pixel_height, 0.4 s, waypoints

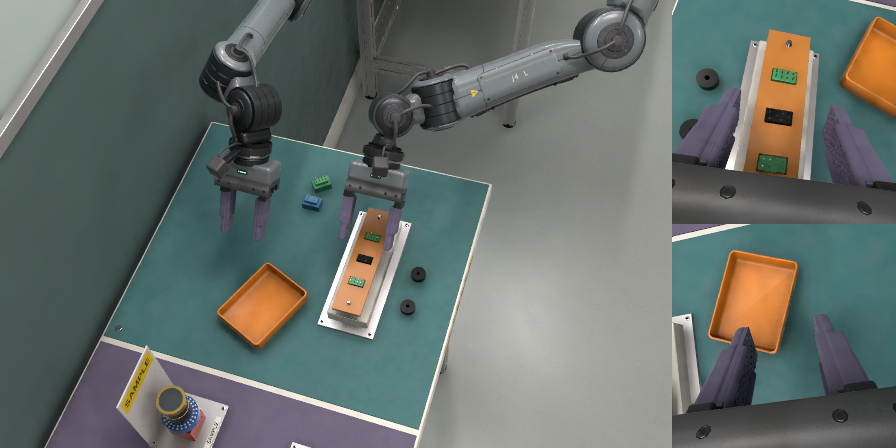R -246 1165 727, -19 81 -55, -95 0 33, 48. L -43 1203 721, -24 65 -72, -95 0 32, 68. Base. Camera 1302, -7 85 53, 100 8 0

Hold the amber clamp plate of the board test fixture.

R242226137 L365247079 B500500500
